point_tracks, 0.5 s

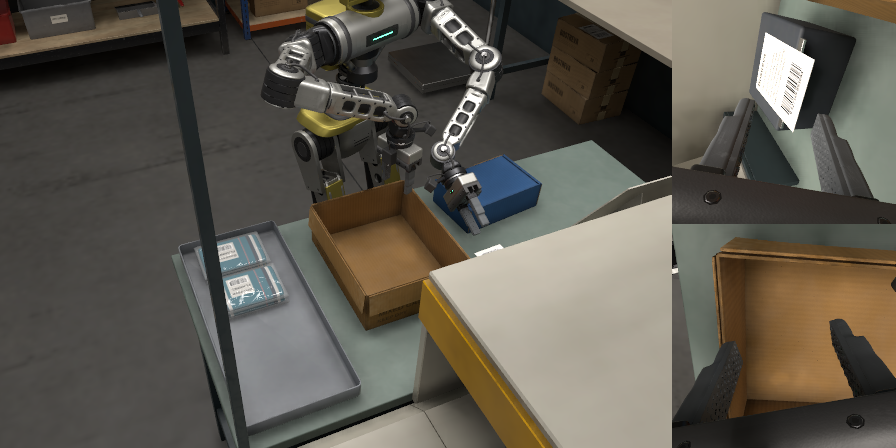R 155 -107 1678, 0 75 66, 65 50 -58, 68. L 354 4 1635, 39 87 -32, -19 41 89, 44. Base. Camera 1200, 0 -75 -66
0: (399.0, 141.3, 1.599)
1: (384.2, 172.9, 1.703)
2: (408.5, 188.9, 1.653)
10: (456.7, 183.5, 1.673)
11: (473.4, 229.9, 1.664)
12: (483.4, 219.3, 1.606)
base: (0.000, 0.000, 0.000)

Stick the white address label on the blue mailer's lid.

0: (399.0, 141.4, 1.599)
1: (384.2, 172.9, 1.703)
2: (408.5, 189.0, 1.653)
10: (465.5, 200.5, 1.658)
11: (482.4, 247.4, 1.649)
12: (492.8, 237.3, 1.591)
